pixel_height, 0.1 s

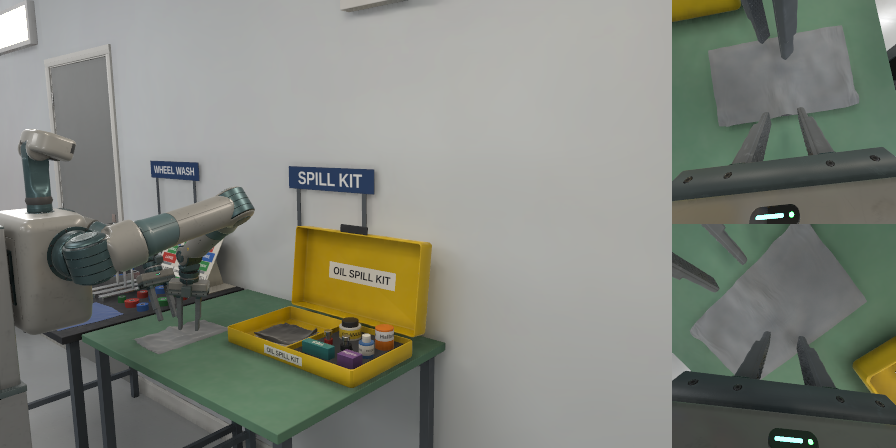R -519 650 1846, -8 99 8, 100 8 2, 46. L -621 642 1940, 31 91 -28, -67 0 -74, 46. Base. Camera 697, 0 16 99, 100 1 0

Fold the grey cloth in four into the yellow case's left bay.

R188326046502487500500 L166315055 B500500500
